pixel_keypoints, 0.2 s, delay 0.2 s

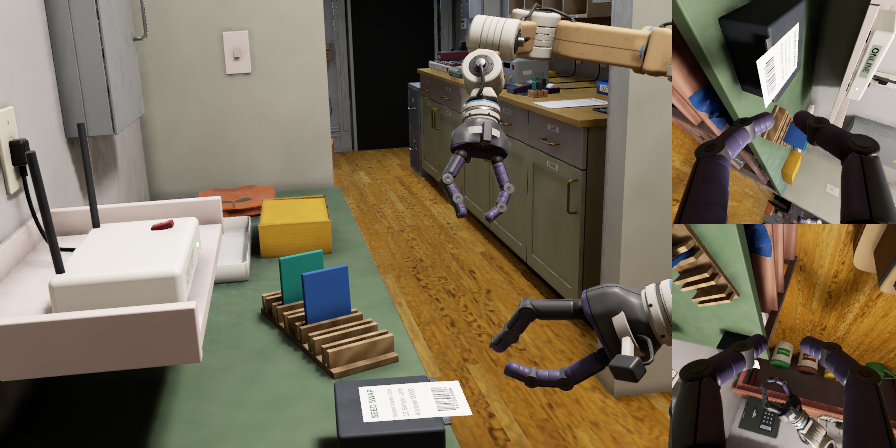R 218 -20 1151, -10 95 -29, 99 13 9, 29, tips 0 -23 146, 0 23 147. L 185 139 783, -80 34 49, -50 -82 -26, 16, tips 0 17 146, 0 -16 147. Base. Camera 484, -6 -96 -27

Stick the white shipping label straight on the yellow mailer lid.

R642374500t500500500i500500500 L749722535632727530647773531i500500500 B500500500
